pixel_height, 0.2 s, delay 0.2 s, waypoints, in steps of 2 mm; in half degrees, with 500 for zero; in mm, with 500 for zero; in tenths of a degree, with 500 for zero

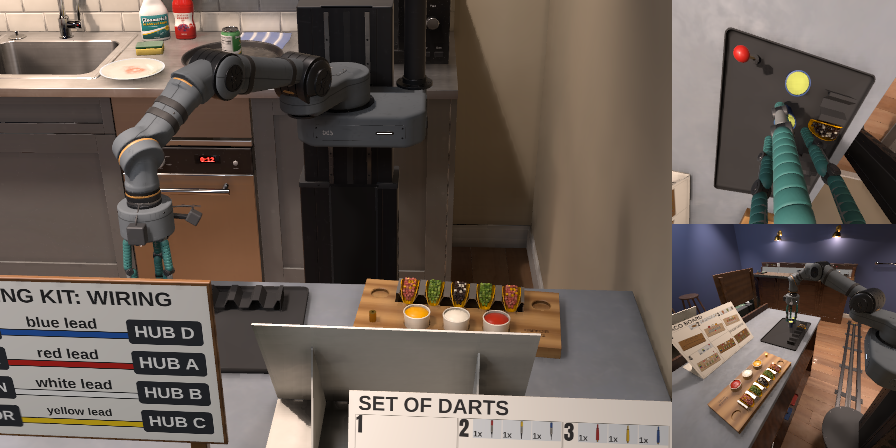R -374 957 1487, 0 100 -7, -82 4 57, 56. Base. Camera 1917, -1 48 88, 100 3 0

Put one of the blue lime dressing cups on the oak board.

R156307467500500500500 B500500500
